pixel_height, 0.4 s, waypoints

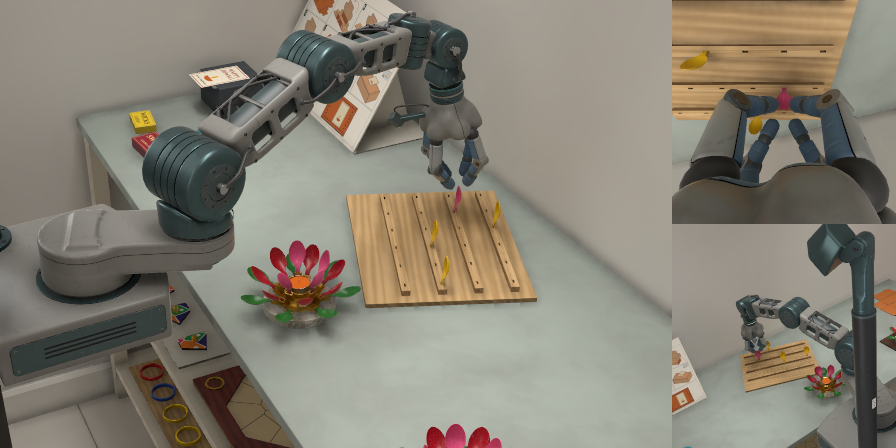R 234 985 1762, 17 98 2, 64 -13 76, 27, tips 0 -23 157, 23 0 157, 0 23 157, -23 0 157. Base. Camera 1085, 1 53 85, 100 -1 0

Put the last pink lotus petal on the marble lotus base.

R458183079500500500501t500500500i500500500m500500500r500500500 B500500500
